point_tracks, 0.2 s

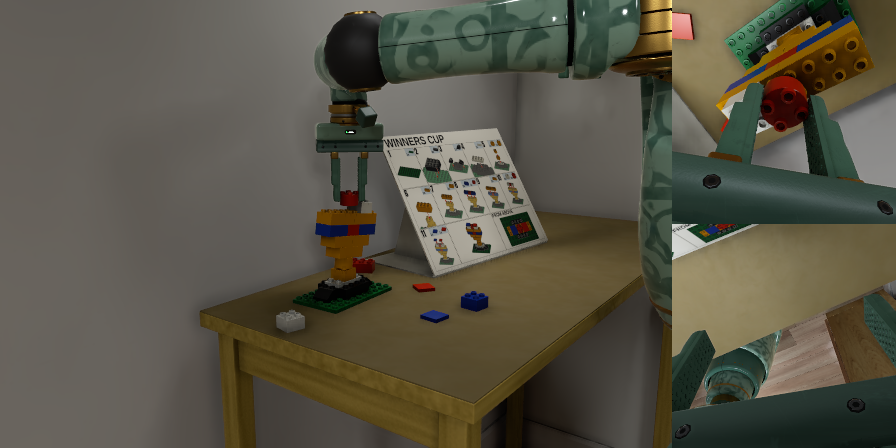R 536 -332 1340, 2 98 19, 81 -13 57, 110. L 23 -52 1052, 1 98 19, -100 2 -8, 31. Base. Camera 1134, -2 -98 -19
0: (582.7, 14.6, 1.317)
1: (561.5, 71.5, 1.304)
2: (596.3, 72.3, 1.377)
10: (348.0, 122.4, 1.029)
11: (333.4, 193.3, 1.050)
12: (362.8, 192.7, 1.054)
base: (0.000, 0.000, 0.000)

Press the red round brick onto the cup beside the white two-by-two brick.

0: (581.2, 14.7, 1.318)
1: (560.1, 71.6, 1.305)
2: (595.0, 72.3, 1.378)
10: (345.6, 127.5, 1.025)
11: (331.9, 198.3, 1.044)
12: (355.7, 198.6, 1.046)
